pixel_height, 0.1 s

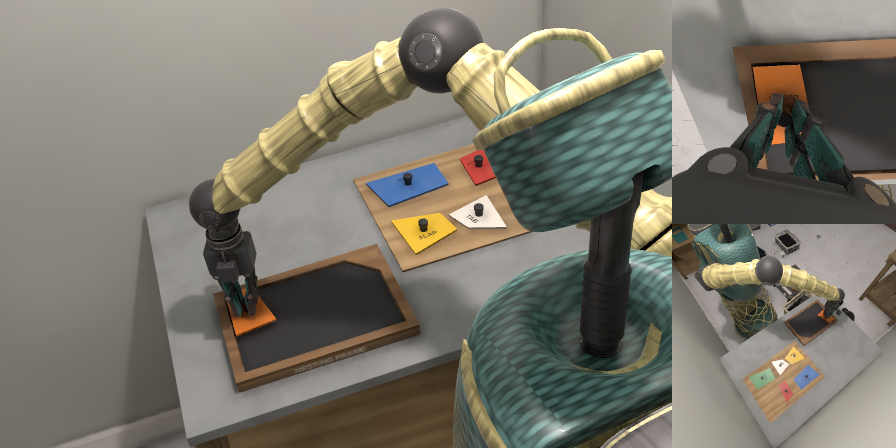R -325 1068 1096, 1 100 0, 100 -1 -5, 15. Camera 1129, -9 64 77, 99 14 0

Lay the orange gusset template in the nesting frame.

R244301055500500500485
